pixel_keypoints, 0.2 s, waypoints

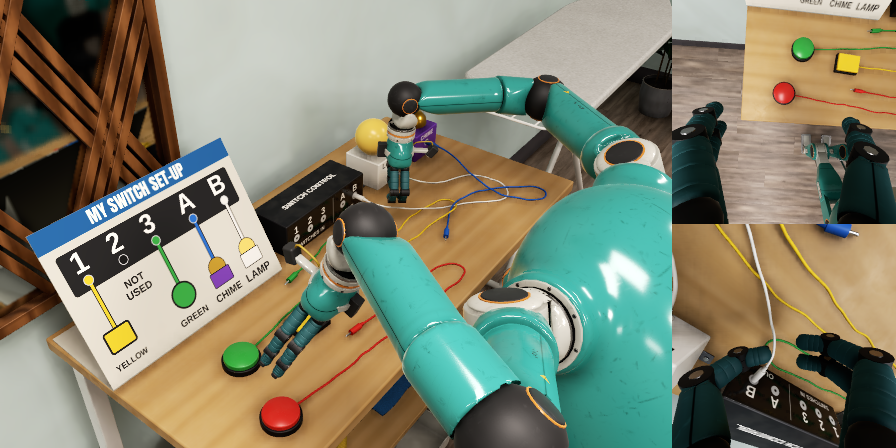R 128 -65 1553, -5 81 59, 8 59 -80, 24, tips 0 -21 129, 12 20 130, -12 20 131. L -39 151 975, -31 60 73, 60 -47 64, 126, tips 0 75 145, 12 -74 147, -12 -74 147. Base. Camera 1725, -1 -80 -60

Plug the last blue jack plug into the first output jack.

R572388497563453493569465498t500500500i500501500m500500500 L498591500 B500500500
